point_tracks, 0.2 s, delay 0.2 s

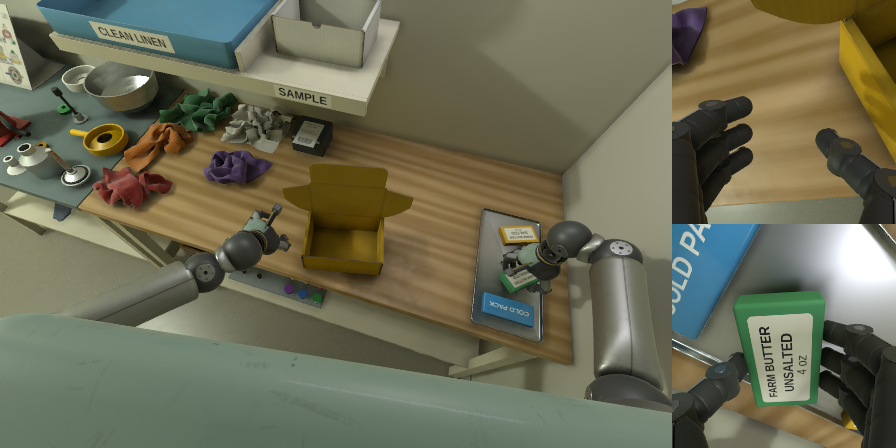R 506 140 839, 12 47 88, -39 -79 47, 52, tips 0 -36 145, 23 35 146, 0 34 147, -23 34 146. L -173 18 843, 6 -16 99, 81 59 5, 50, tips 0 35 145, 23 -33 147, 0 -33 146, -23 -32 146. Base. Head 8 59. Camera 838, 0 -51 -86
0: (542.4, 258.5, 0.734)
1: (530.9, 286.5, 0.822)
2: (512.9, 263.3, 0.856)
3: (0.000, -0.036, 0.145)
4: (0.023, 0.035, 0.146)
5: (0.000, 0.034, 0.147)
6: (-0.023, 0.034, 0.146)
10: (258.2, 238.7, 0.725)
11: (282.0, 237.0, 0.844)
12: (261.0, 222.0, 0.841)
13: (0.000, 0.035, 0.145)
14: (0.023, -0.033, 0.147)
15: (0.000, -0.033, 0.146)
16: (-0.023, -0.032, 0.146)
base: (0.000, 0.000, 0.000)
head: (0.147, 1.028)

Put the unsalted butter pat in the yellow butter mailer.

0: (542.9, 257.5, 0.731)
1: (529.5, 283.3, 0.822)
2: (515.0, 264.8, 0.850)
3: (0.000, -0.026, 0.143)
4: (0.023, 0.030, 0.145)
5: (0.000, 0.028, 0.146)
6: (-0.023, 0.028, 0.146)
10: (258.2, 238.7, 0.725)
11: (282.1, 237.1, 0.845)
12: (261.0, 222.0, 0.841)
16: (-0.023, -0.033, 0.146)
